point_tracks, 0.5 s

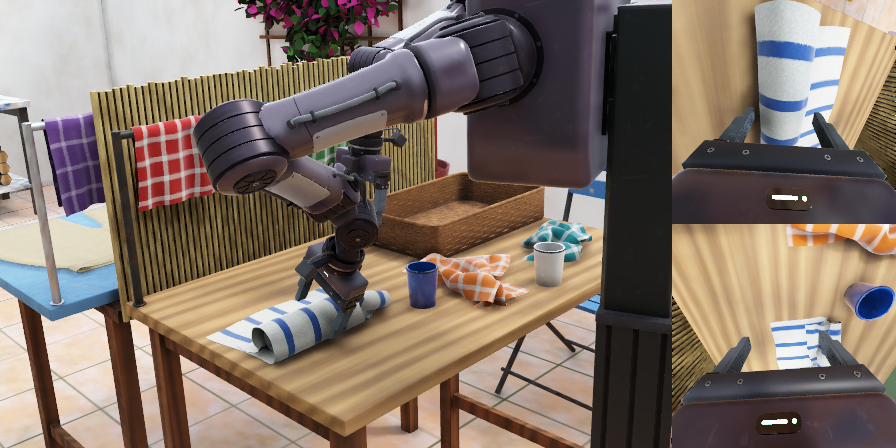R 41 -23 1512, -11 96 27, 68 27 -69, 98. L -30 152 1321, -29 74 61, -61 -63 47, 84. Camera 583, -5 -95 -29
0: (363.0, 151.5, 1.481)
1: (335.6, 203.8, 1.553)
2: (377.2, 219.1, 1.472)
10: (337.9, 262.1, 1.248)
11: (299.6, 290.8, 1.346)
12: (336.0, 332.4, 1.297)

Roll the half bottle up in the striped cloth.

0: (362.9, 151.5, 1.481)
1: (335.6, 203.8, 1.553)
2: (377.2, 219.1, 1.472)
10: (336.7, 265.3, 1.253)
11: (299.5, 294.7, 1.349)
12: (333.1, 333.7, 1.303)
